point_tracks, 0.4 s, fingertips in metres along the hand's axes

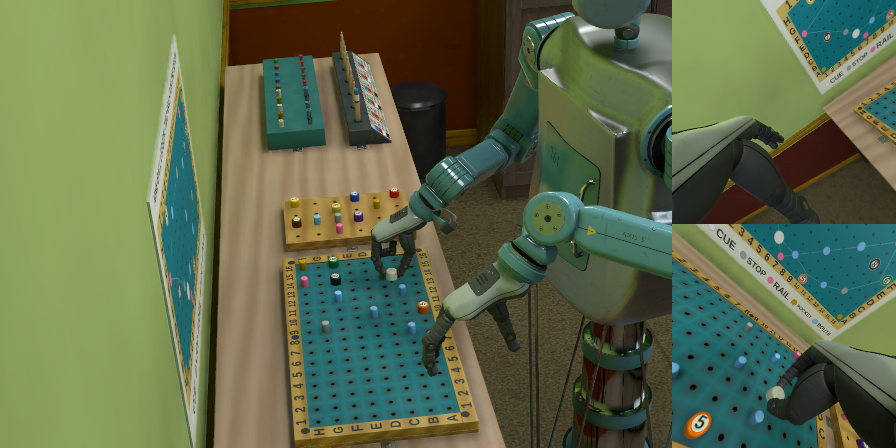R 107 89 2017, 1 86 51, -100 -4 8, 9, tips 15 29 124, 16 61 125, 7 45 64. L 182 172 1384, 7 86 51, 97 -18 18, 96, tips 15 12 123, 21 -106 124, 4 -106 125. Base. Camera 1189, -6 -86 -51
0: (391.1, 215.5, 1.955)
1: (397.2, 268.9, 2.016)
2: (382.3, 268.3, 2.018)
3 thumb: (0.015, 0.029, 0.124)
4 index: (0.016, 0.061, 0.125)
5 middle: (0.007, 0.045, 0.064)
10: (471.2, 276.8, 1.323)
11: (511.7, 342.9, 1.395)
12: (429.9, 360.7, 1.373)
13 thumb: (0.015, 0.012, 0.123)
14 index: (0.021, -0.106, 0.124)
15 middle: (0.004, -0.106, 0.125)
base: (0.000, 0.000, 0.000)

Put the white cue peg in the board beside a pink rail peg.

0: (404.7, 242.6, 1.868)
1: (408.3, 297.5, 1.929)
2: (397.6, 297.0, 1.930)
3 thumb: (0.016, 0.036, 0.122)
4 index: (0.017, 0.054, 0.123)
10: (471.3, 276.6, 1.323)
11: (511.8, 342.7, 1.394)
12: (429.9, 360.5, 1.373)
